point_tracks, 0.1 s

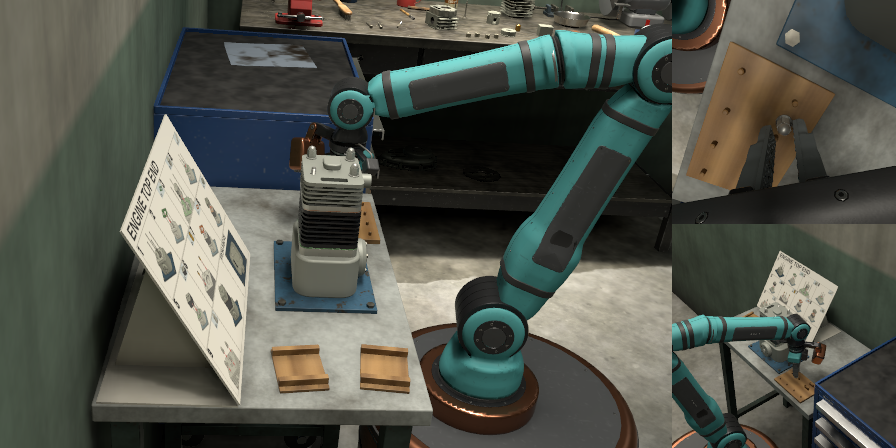R 8 -23 1568, -9 89 45, -72 26 -65, 19. Camera 728, 9 -89 -45
0: (345.3, 155.0, 1.514)
1: (346.4, 209.0, 1.581)
2: (332.1, 213.9, 1.556)

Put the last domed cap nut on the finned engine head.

0: (344.9, 159.8, 1.518)
1: (346.0, 213.5, 1.585)
2: (331.8, 218.5, 1.560)
